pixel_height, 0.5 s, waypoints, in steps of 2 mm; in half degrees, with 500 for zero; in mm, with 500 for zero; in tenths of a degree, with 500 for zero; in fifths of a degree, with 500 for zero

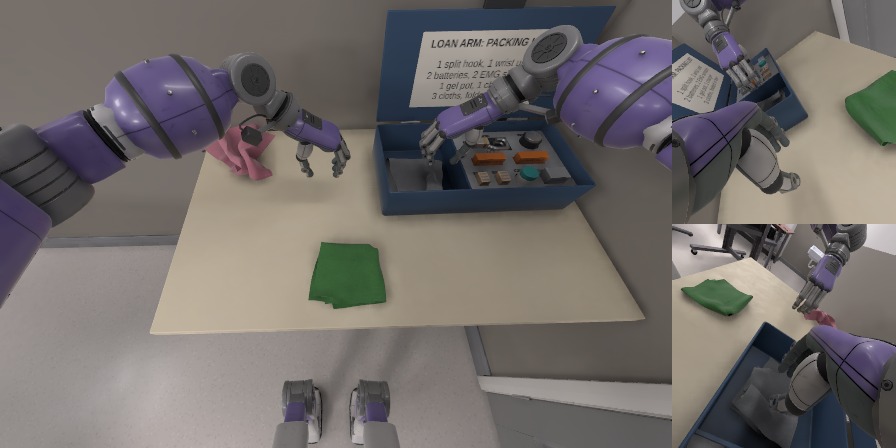R 234 408 399, 0 100 0, -100 0 0, 34, tips 15 22 125, 21 71 125, 4 72 125, -12 72 122. L -28 416 371, 0 100 0, -100 0 -9, 41, tips 15 -19 124, 21 -75 126, 4 -75 125, -12 -75 122. Base. Head 0 60. Camera 1289, 0 87 50, 100 0 0

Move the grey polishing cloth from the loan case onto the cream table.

R432183404500500500499t500500499i500500500m500500500r500500500 L322170436500500500499t500500500i500500500m500500500r500500500 B500500500
